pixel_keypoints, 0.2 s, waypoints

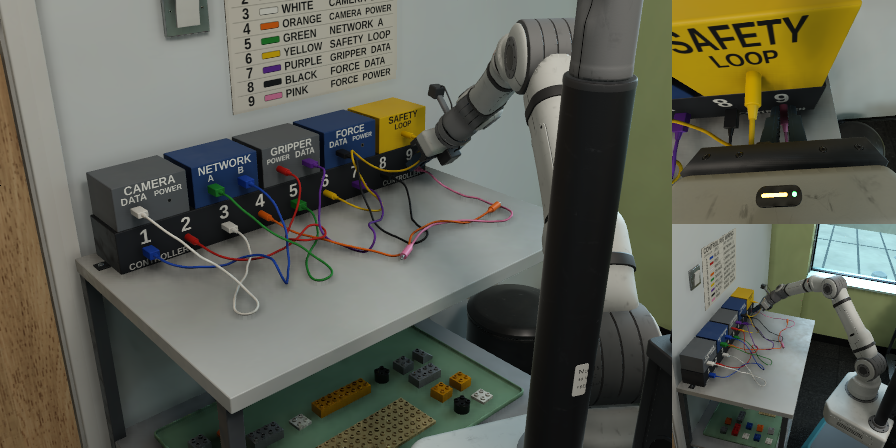R 166 -126 1554, -44 40 80, 78 -28 57, 10. Camera 574, -2 -91 -42

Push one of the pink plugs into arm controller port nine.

R610366500571412498585405502
